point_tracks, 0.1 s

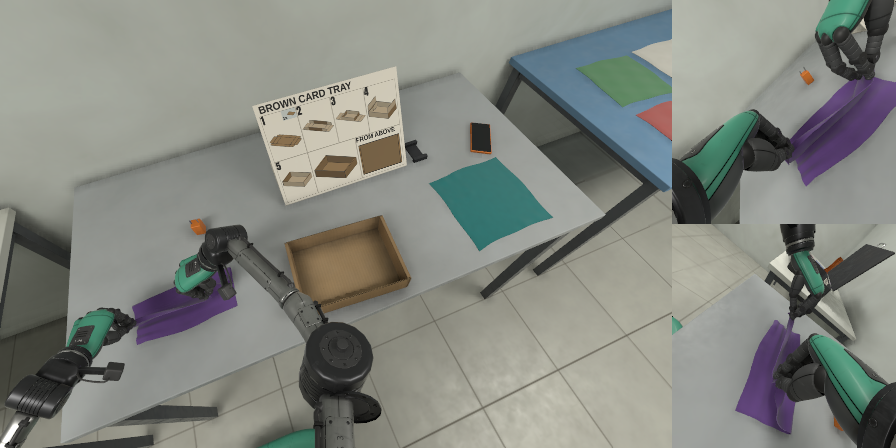R -321 170 759, -4 53 84, -95 24 -20, 0, tips 13 39 124, 21 45 124, 3 48 126, -13 47 122, -27 49 109. L -485 237 728, 0 29 96, 15 95 -28, 0, tips 15 -46 124, 22 -51 126, 4 -48 125, -13 -47 121, -28 -49 109. Base. Camera 1601, -4 -51 -86
0: (185.2, 273.3, 0.658)
1: (207.5, 291.7, 0.761)
2: (199.0, 294.0, 0.758)
3: (0.013, 0.039, 0.124)
4: (0.021, 0.045, 0.124)
5: (0.003, 0.048, 0.126)
6: (-0.013, 0.047, 0.122)
7: (-0.027, 0.049, 0.109)
10: (88.0, 326.3, 0.613)
11: (127.0, 329.2, 0.725)
12: (127.3, 320.3, 0.730)
13: (0.015, -0.046, 0.124)
14: (0.022, -0.051, 0.126)
15: (0.004, -0.048, 0.125)
16: (-0.013, -0.047, 0.121)
17: (-0.028, -0.049, 0.109)
base: (0.000, 0.000, 0.000)

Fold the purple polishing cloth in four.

0: (187.1, 277.3, 0.663)
1: (209.1, 295.0, 0.766)
2: (200.4, 297.6, 0.762)
3: (0.022, 0.080, 0.099)
4: (0.017, 0.023, 0.112)
5: (0.006, 0.034, 0.118)
6: (-0.013, 0.048, 0.122)
10: (91.2, 332.3, 0.616)
11: (129.6, 333.4, 0.729)
12: (129.7, 324.5, 0.734)
13: (0.021, -0.086, 0.098)
14: (0.018, -0.025, 0.112)
15: (0.006, -0.035, 0.118)
16: (-0.013, -0.047, 0.122)
